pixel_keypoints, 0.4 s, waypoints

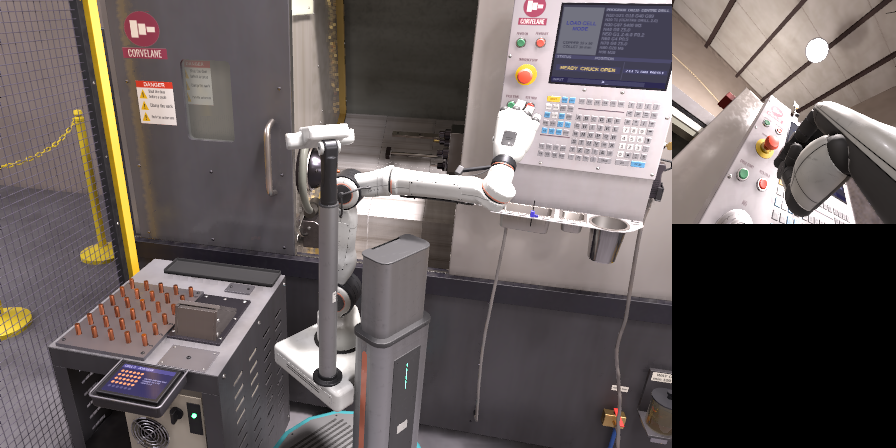R 520 -318 1509, 46 -45 77, 2 -86 -51, 0, tips 30 62 114, 25 67 177, 9 62 105, -14 57 94, -32 55 85. Base. Camera 1863, 1 -92 -40

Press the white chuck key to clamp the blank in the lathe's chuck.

R688358482703343474704333474t500500500i499501501m500500500r500500500l500499501 B500500500
